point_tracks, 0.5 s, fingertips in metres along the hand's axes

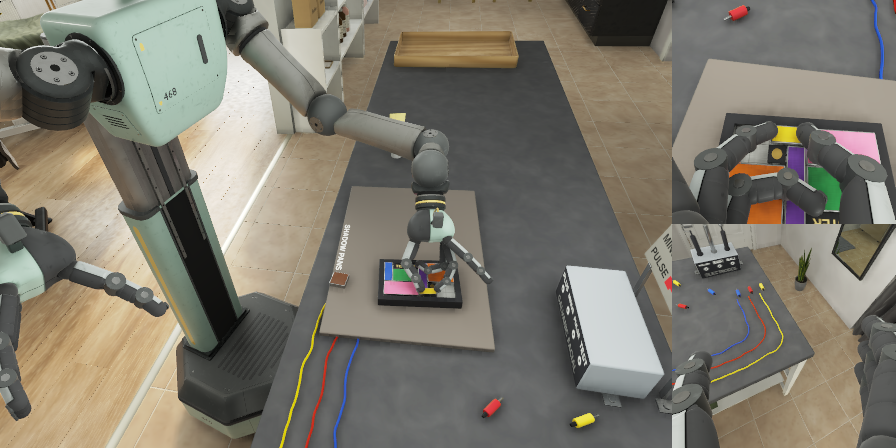R -254 127 444, 67 74 -7, -59 46 -66, 126, tips 0 -75 145, 23 74 147, 0 74 147, -23 74 147. L 187 118 845, -2 99 -14, -99 0 13, 16, tips 0 20 146, 23 -104 128, 0 -13 146, -23 22 98. Base. Camera 1634, -7 -75 -66
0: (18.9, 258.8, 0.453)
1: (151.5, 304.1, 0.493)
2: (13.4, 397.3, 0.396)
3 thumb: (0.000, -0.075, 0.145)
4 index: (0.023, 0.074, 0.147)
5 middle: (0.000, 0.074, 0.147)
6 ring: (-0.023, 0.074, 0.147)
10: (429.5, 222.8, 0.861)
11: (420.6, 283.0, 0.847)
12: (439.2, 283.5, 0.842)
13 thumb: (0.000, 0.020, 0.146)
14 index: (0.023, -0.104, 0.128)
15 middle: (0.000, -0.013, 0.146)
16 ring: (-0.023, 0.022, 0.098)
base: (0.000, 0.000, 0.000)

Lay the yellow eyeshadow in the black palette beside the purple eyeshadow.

0: (19.1, 258.8, 0.453)
1: (151.6, 304.2, 0.493)
2: (13.4, 397.3, 0.396)
10: (429.2, 223.1, 0.861)
11: (417.7, 283.3, 0.848)
12: (441.6, 283.9, 0.842)
13 thumb: (0.000, 0.022, 0.146)
15 middle: (0.000, -0.020, 0.147)
